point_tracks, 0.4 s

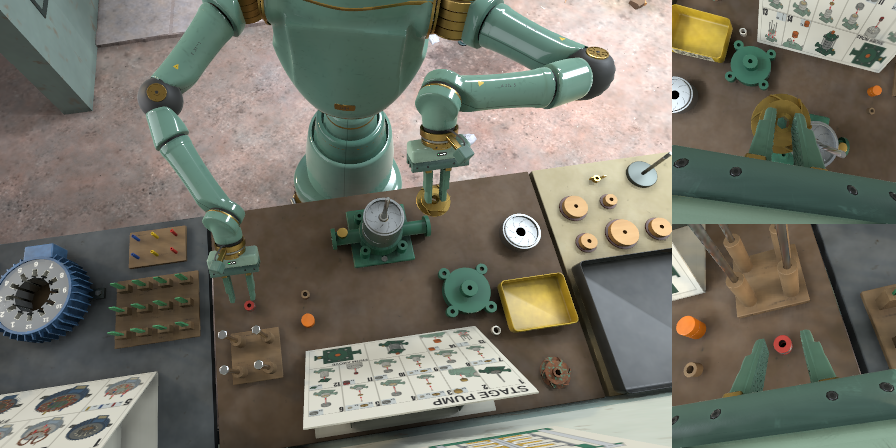R -227 173 1026, 10 90 43, -99 13 -4, 38. L 205 -59 874, 9 80 59, -99 14 -3, 19. Base. Camera 1078, -2 -36 -93
0: (231.2, 251.5, 0.974)
1: (253.2, 293.0, 1.027)
2: (229.4, 296.2, 1.025)
10: (437.3, 140.9, 0.803)
11: (425.1, 195.6, 0.873)
12: (443.7, 193.0, 0.875)
base: (0.000, 0.000, 0.000)

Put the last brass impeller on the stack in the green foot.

0: (230.6, 255.1, 0.979)
1: (252.6, 296.7, 1.030)
2: (228.8, 300.1, 1.028)
10: (437.4, 140.7, 0.803)
11: (429.6, 194.8, 0.873)
12: (439.4, 193.4, 0.874)
